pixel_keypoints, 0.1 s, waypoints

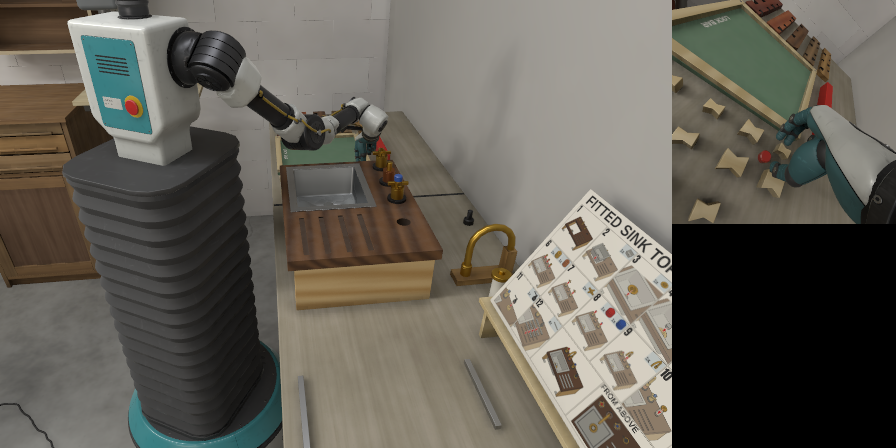R 91 -219 1687, -1 84 54, -13 -53 84, 32, tips 15 23 125, 24 70 126, 7 70 125, -10 40 66, -21 39 60. Base. Camera 786, 1 -84 -54

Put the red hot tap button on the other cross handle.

R526363502526416499523405505t500500500i500500500m500500500r500499500l500501499 B500500500
